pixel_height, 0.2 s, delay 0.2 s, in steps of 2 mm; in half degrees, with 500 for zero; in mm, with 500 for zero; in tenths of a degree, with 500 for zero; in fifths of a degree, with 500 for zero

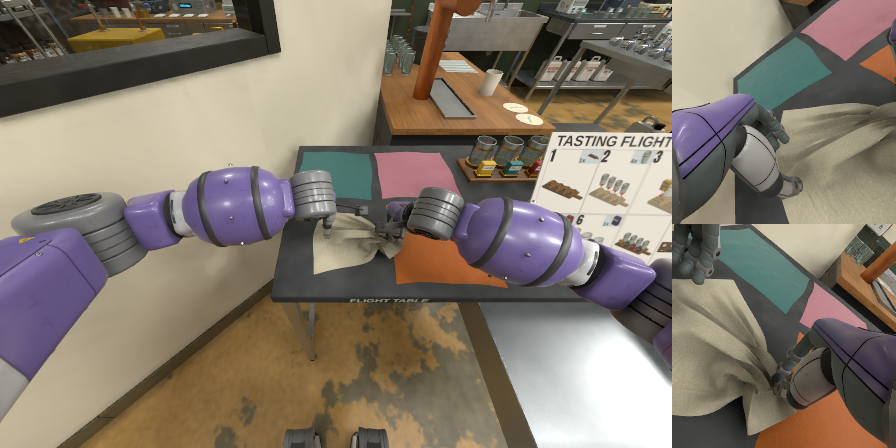R 142 458 347, 0 100 0, 0 0 100, 0, tips 15 39 123, 22 50 125, 3 46 125, -13 46 121. L -21 439 368, 0 100 0, 0 0 -100, 46, tips 15 -16 124, 21 -77 125, 4 -77 125, -13 -78 122. Base. Head 0 50. Camera 1329, 0 77 64, 100 0 0

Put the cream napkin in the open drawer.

R390235435t504531483i497480490m502490494r500501500 L327226440t500500500i500500500m500500500r500500500 B500500500
